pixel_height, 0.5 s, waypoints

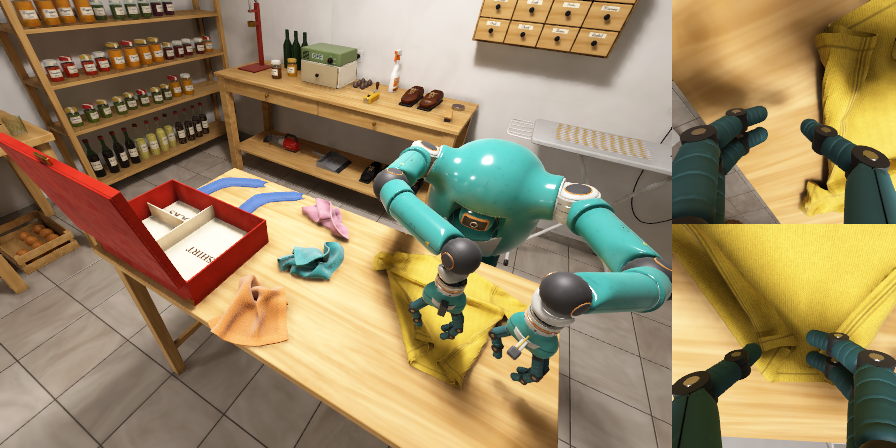R 261 651 431, 1 100 0, 93 0 -37, 43, tips 0 -30 145, 12 29 146, -12 29 147. L 402 636 337, 0 100 1, -56 -1 83, 31, tips 0 25 145, 12 -24 147, -12 -23 147. Base. Camera 714, 3 63 78, 100 -5 0

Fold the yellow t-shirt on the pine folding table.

R427333039499499500501t500499500i500501500m500501500 L508362078500500500501t500500500i500500500m500499500
